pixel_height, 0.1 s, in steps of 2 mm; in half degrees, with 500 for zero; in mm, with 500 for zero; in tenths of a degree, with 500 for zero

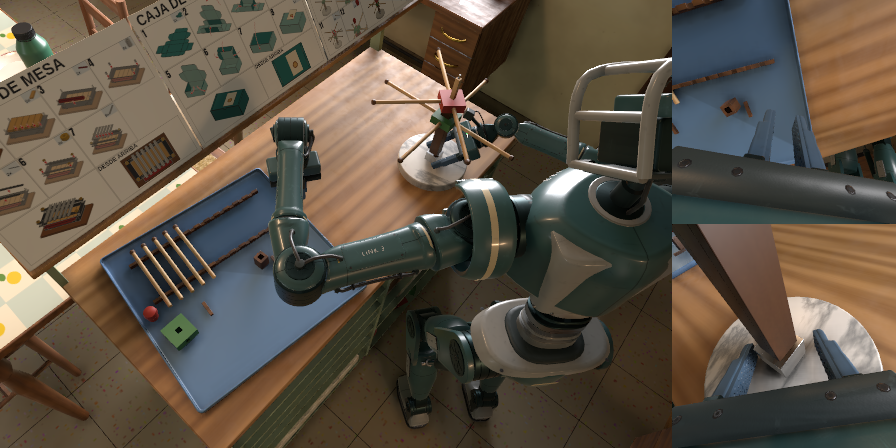R 328 1057 920, -85 52 -6, -7 0 100, 67. L -53 919 665, 1 100 1, 97 -2 23, 22. Base. Camera 1916, 4 84 54, 100 -4 0

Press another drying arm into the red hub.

R432160417501500494500 L273213486495495499500 B500500500
